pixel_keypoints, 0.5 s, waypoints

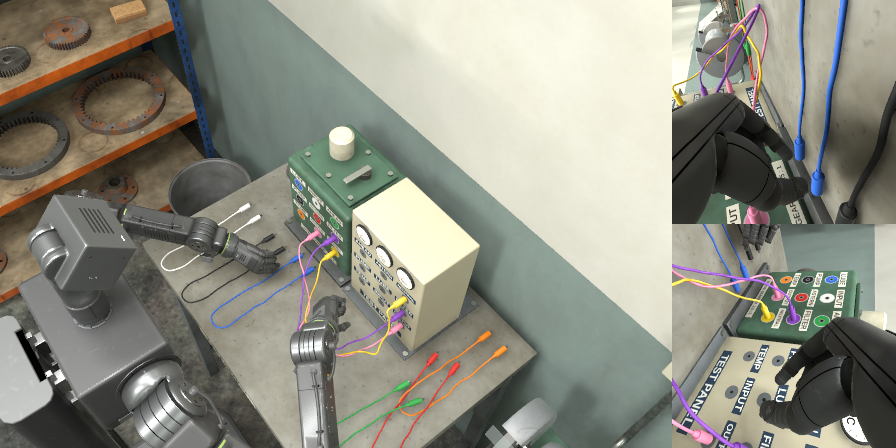R 15 203 1399, 62 20 76, -42 -73 53, 9, tips 13 24 105, 13 54 105, 6 36 62, -9 33 56, -18 33 50. L -164 96 1695, 67 -2 74, -57 -66 49, 9, tips 12 -24 104, 13 -55 105, 6 -37 62, -8 -33 55, -18 -32 50. Base. Camera 1464, -1 -59 -81

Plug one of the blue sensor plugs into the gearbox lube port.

R471631500509646502504633499t500500500i500500500m500500500l500500500 L417555513449546512455556512t500500500i500500500m500500500r500500499l500499500 B500500500
